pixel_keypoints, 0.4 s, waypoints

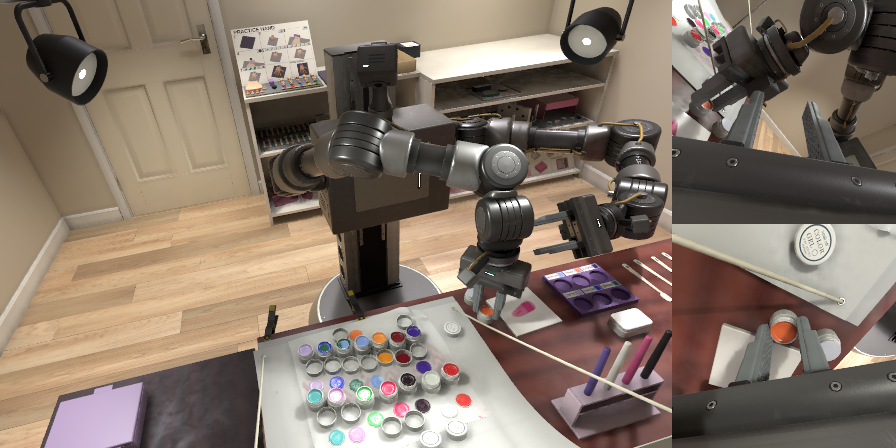R 290 162 777, 8 82 56, -80 -28 53, 26. L 372 24 745, -97 20 -15, -22 -96 17, 41. Base. Camera 623, -8 -82 -57

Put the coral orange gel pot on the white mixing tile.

R657554502665635496633616507 L756499500 B500500500
